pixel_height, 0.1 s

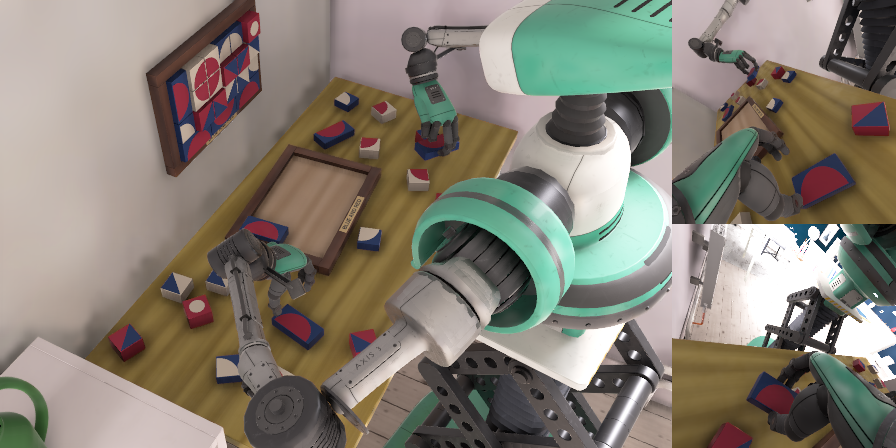R 229 975 1195, 0 100 0, 44 -1 -90, 38, tips 15 19 124, 24 72 126, 6 73 125, -9 40 58, -21 40 53. L -69 991 788, -1 100 1, -59 0 -81, 56, tips 15 -11 125, 24 -83 126, 6 -82 126, -10 -40 66, -22 -39 59. Base. Camera 1045, 1 72 70, 100 -1 0

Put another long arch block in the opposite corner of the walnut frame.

R427143072500534500485t501513498i499492499m500494499r499501499l500501498 L294310048500505499499t500500500i500500500m500501500r500500500l500500500 B500500500
